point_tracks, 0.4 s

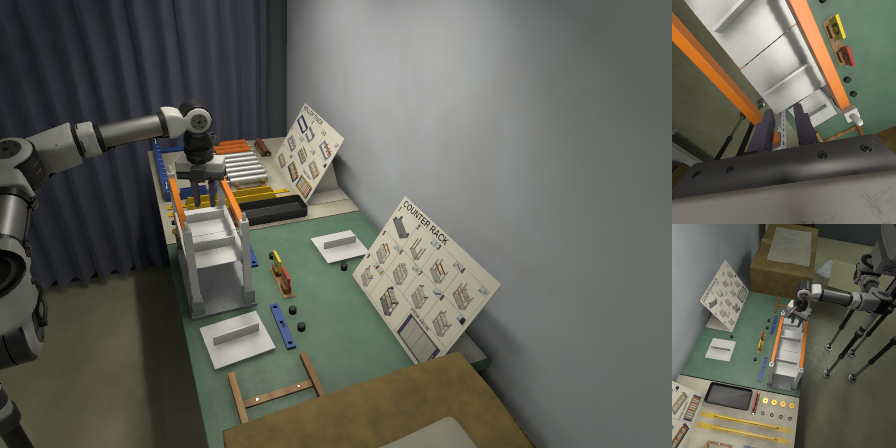R -333 -57 1143, -6 83 55, 100 2 7, 27. Base. Camera 908, 6 -84 -55
0: (199.2, 157.4, 1.077)
1: (194.8, 200.2, 1.141)
2: (213.7, 200.7, 1.144)
base: (0.000, 0.000, 0.000)

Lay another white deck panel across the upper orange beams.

0: (217.0, 179.7, 1.053)
1: (212.2, 220.7, 1.123)
2: (229.5, 224.5, 1.113)
